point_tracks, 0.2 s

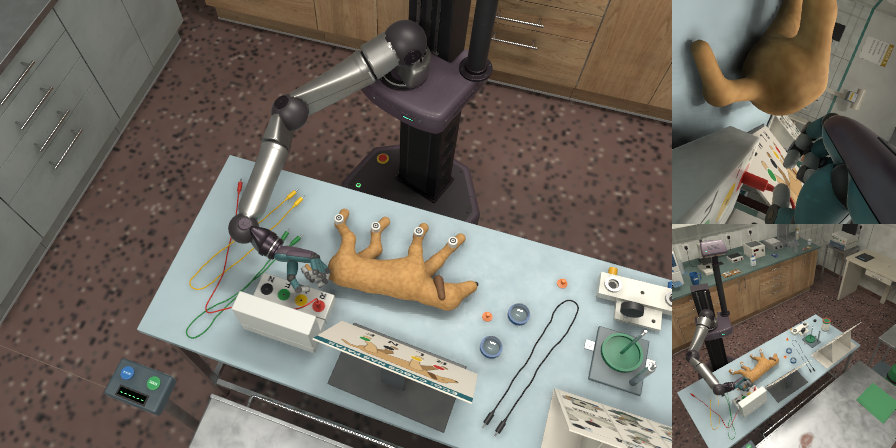R -52 167 1572, 35 93 -11, 94 -34 10, 7, tips 17 31 106, 18 64 108, 6 43 74, -10 40 65, -22 39 59. Camera 1547, -7 -47 -88
0: (297.6, 245.1, 1.586)
1: (308.8, 292.1, 1.571)
2: (319.2, 288.3, 1.574)
3: (0.017, 0.031, 0.106)
4: (0.018, 0.064, 0.108)
5: (0.006, 0.043, 0.074)
6: (-0.010, 0.040, 0.065)
7: (-0.022, 0.039, 0.059)

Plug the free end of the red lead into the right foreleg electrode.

0: (297.0, 243.2, 1.584)
1: (308.3, 290.2, 1.569)
2: (318.7, 286.3, 1.572)
3: (0.017, 0.030, 0.106)
4: (0.018, 0.063, 0.108)
6: (-0.010, 0.040, 0.066)
7: (-0.021, 0.039, 0.059)
